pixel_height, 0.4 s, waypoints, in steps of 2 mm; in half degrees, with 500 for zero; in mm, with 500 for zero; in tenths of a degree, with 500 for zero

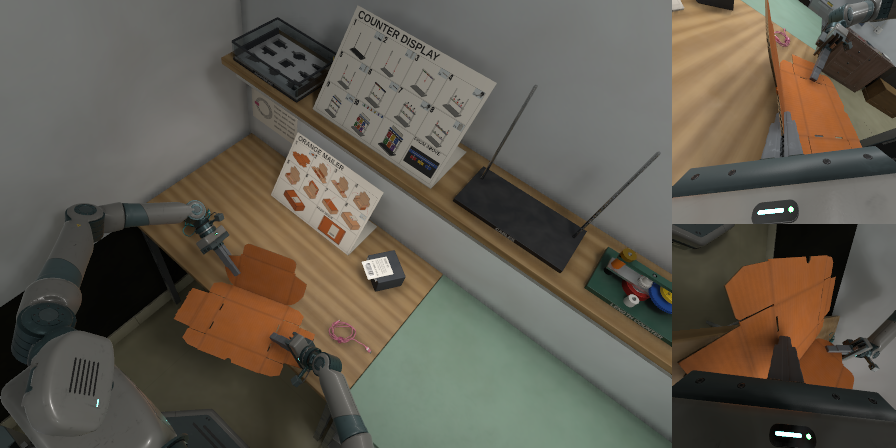R -47 1470 536, -64 56 52, -43 -83 35, 0. L -199 1434 761, 61 54 -57, -28 -53 -80, 2. Base. Camera 2308, 9 82 57, 99 -11 0

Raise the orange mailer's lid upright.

R274337416499500499501 L244267438508514497501 B500500500
